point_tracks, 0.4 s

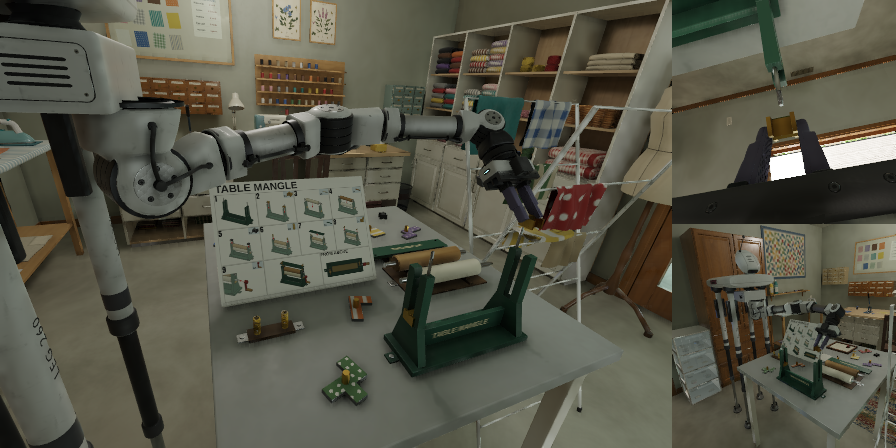R 395 -19 656, 23 90 -36, 93 -9 35, 29. Base. Camera 500, 6 -92 -39
0: (503.1, 164.6, 0.699)
1: (518.8, 214.7, 0.647)
2: (536.0, 212.7, 0.664)
base: (0.000, 0.000, 0.000)

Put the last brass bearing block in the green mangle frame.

0: (502.7, 172.1, 0.705)
1: (523.6, 221.6, 0.659)
2: (530.4, 220.8, 0.666)
